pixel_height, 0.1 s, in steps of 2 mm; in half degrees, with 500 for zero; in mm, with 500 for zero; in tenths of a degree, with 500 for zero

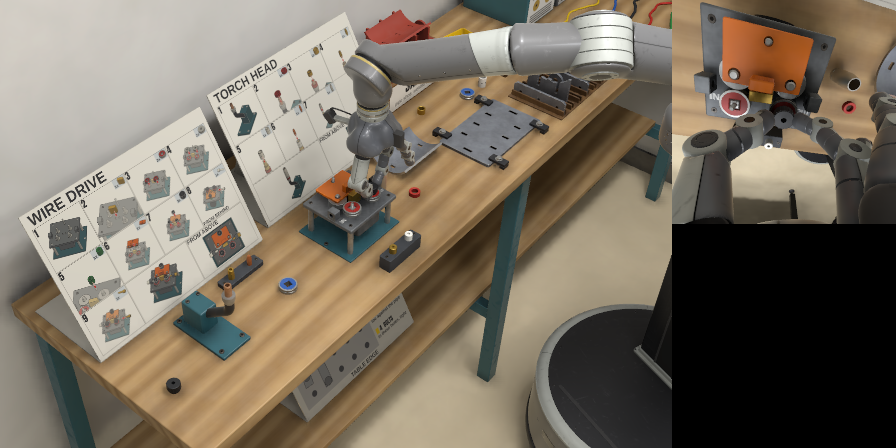R 77 1242 1477, 3 100 4, 52 -5 86, 19, tips 0 -23 175, 30 101 174, 0 19 177, -30 101 174. Base. Camera 2221, 0 68 74, 100 0 0

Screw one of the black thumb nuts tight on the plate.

R371182489500518500485t500518493i500495502m500473487r500497501 B500500500
